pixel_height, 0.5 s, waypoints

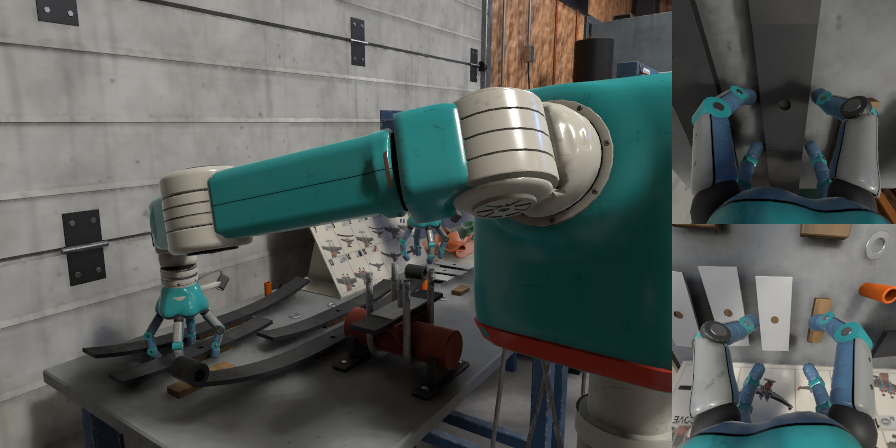R 216 312 1278, 0 100 0, -99 0 -16, 73, tips 0 -44 123, 43 0 123, 0 43 123, -43 0 123. L -266 365 827, 1 100 0, 99 -1 10, 80, tips 0 47 123, 46 0 123, 0 -46 123, -47 0 123. Base. Camera 381, 0 17 98, 100 3 0

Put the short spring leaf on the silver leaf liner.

R423255065501503501501t500500500i500500500m500500500r500500500 L186353017500500500501t500500500i500500500m500500500r500500500 B500500500
